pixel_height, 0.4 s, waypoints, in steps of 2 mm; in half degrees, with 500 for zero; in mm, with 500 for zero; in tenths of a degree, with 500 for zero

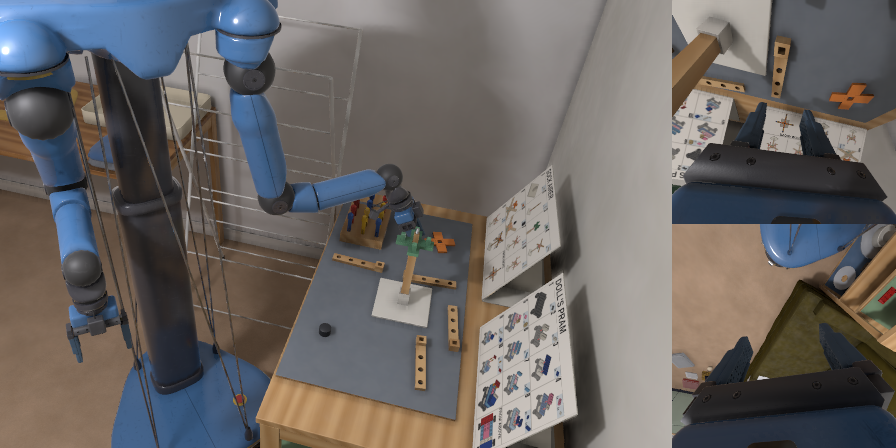R -452 1063 829, 6 99 -13, 90 0 43, 94. L 321 1068 1284, 50 86 -12, 18 4 98, 48. Base. Camera 2004, 4 63 78, 100 -7 0

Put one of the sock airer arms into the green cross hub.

R103347471 L409263425504499501500 B500500500
